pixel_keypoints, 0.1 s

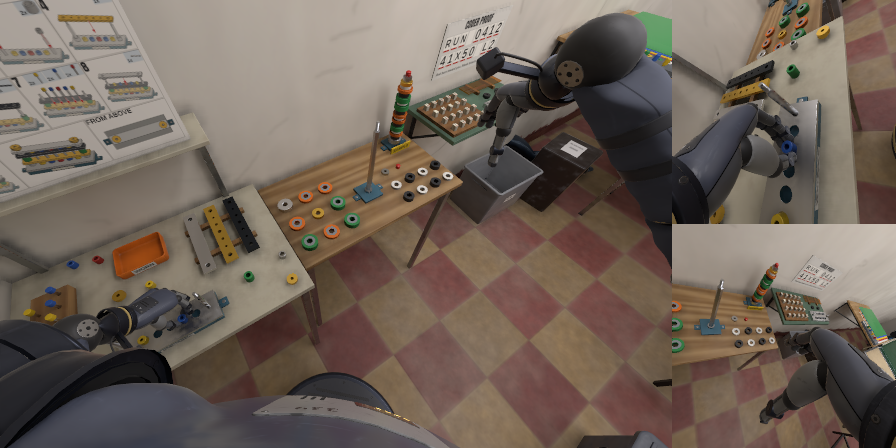R 294 -162 521, 0 58 82, 18 -80 57, 96, tips 15 -12 123, 21 106 124, 4 106 125, -13 107 122, -28 104 102. L -385 233 672, 0 58 82, -44 73 -52, 13, tips 16 -33 124, 24 -61 126, 7 -60 125, -10 -42 59, -21 -41 53. Base. Camera 1521, 0 -58 -82

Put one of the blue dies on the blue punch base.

R686278500 L319614500342644505348633495t500498500i500501500m500501500r500500500l500500500 B500500500
